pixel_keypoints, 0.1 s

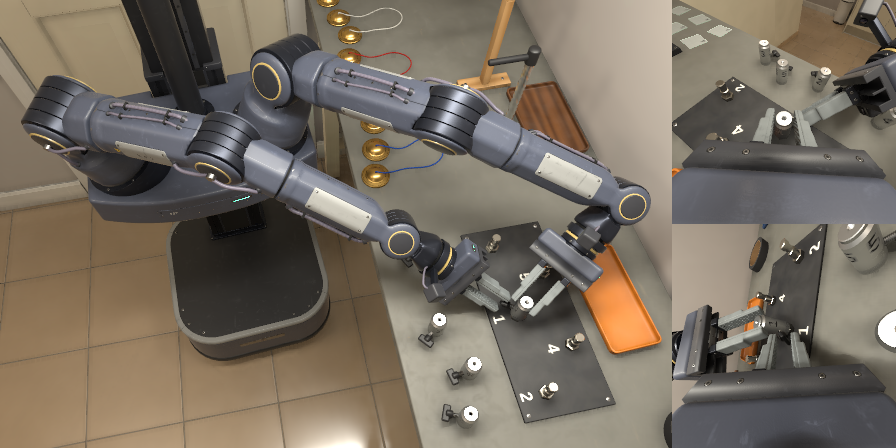R 285 133 986, 82 52 25, -57 66 49, 20. L 327 133 955, -60 77 23, -67 -64 38, 27. Camera 976, -2 -49 -87

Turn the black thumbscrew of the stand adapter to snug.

R606559499666600499650619499 L736537503684611498693622509
